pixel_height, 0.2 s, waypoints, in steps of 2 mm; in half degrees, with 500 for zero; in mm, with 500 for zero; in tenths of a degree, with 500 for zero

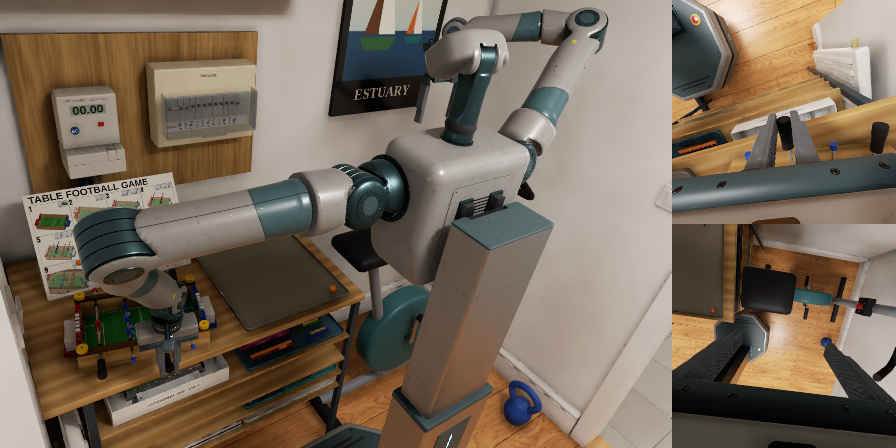R 386 527 1528, 0 100 0, 82 0 57, 128. L -272 1007 846, -4 100 9, -90 0 -43, 20. Base. Camera 1903, 7 53 84, 99 -14 0

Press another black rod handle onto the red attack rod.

R433115688500500500500 L168372443501501501480 B500500500
